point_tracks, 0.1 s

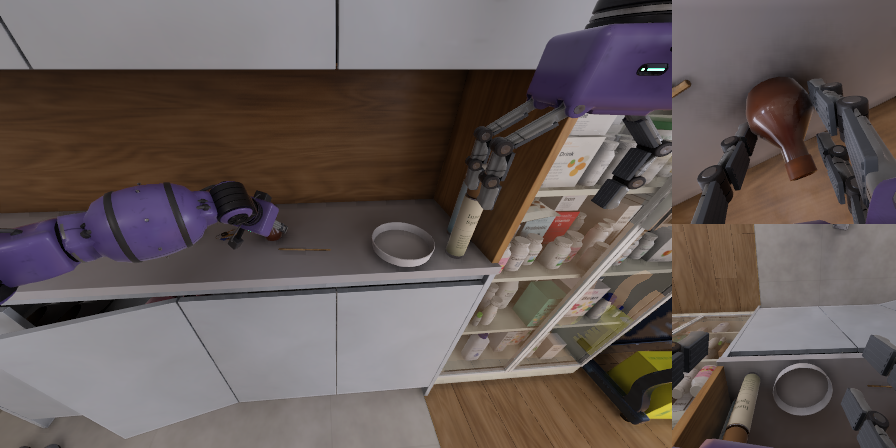R 251 -29 284, 0 83 56, -98 -10 15, 128. L -193 5 696, 6 19 98, -94 -31 12, 57. Camera 435, 0 -83 -56
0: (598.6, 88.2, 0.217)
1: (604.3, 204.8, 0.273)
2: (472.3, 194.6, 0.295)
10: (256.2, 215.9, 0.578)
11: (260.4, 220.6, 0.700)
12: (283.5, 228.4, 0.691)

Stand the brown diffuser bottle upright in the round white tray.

10: (256.0, 215.4, 0.577)
11: (261.7, 220.7, 0.699)
12: (282.0, 227.5, 0.691)
